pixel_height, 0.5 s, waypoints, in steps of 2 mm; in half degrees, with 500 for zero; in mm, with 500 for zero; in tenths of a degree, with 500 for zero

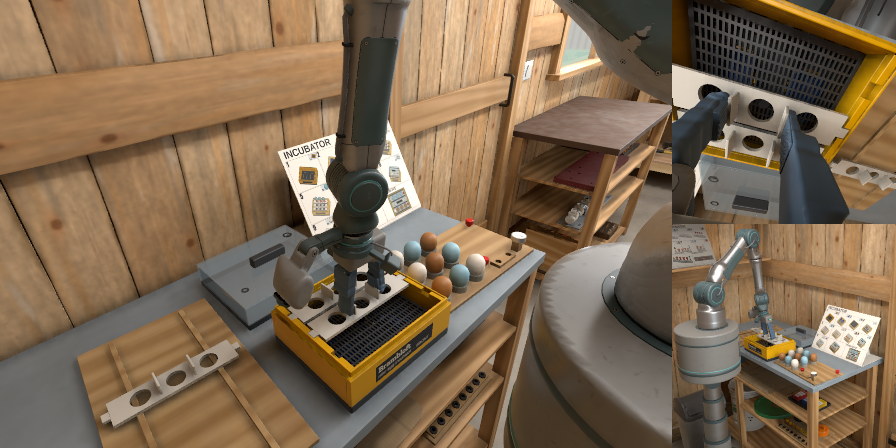R 0 476 550, -8 99 9, -75 0 -66, 63. Base. Camera 1420, -2 49 87, 100 5 0

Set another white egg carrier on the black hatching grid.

R347306470500500500492 B500500500
